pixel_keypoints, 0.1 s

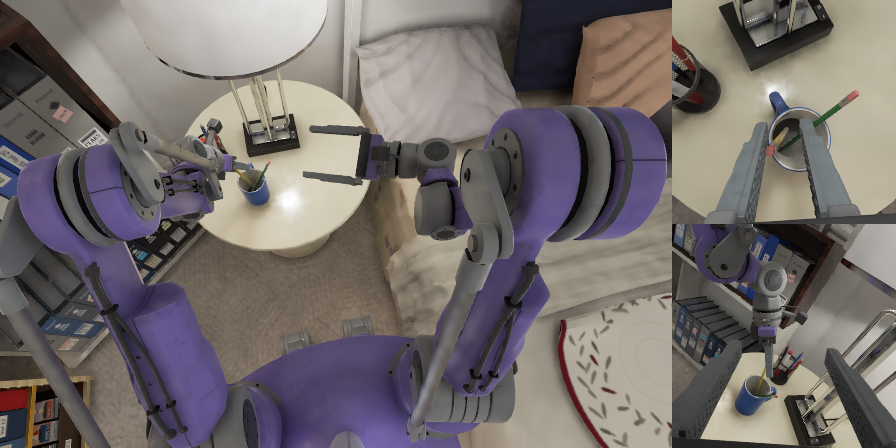R -46 -143 694, -95 -14 28, 15 -99 -1, 80. L -264 -156 943, 18 -8 98, 98 13 -17, 30. Camera 975, 0 -36 -93

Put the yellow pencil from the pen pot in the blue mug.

R534400500 L379406493
